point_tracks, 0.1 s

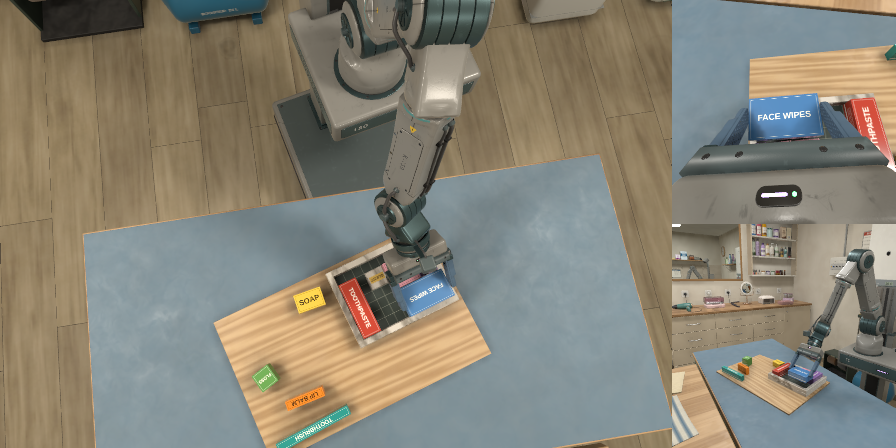R 178 133 1002, 31 77 56, -90 42 -8, 98. Base. Camera 1105, -1 -20 -98
0: (412.2, 245.5, 0.934)
1: (452.0, 277.9, 1.007)
2: (399.0, 303.7, 0.997)
base: (0.000, 0.000, 0.000)

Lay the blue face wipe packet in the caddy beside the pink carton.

0: (411.7, 246.0, 0.940)
1: (450.7, 278.4, 1.013)
2: (399.1, 303.5, 1.003)
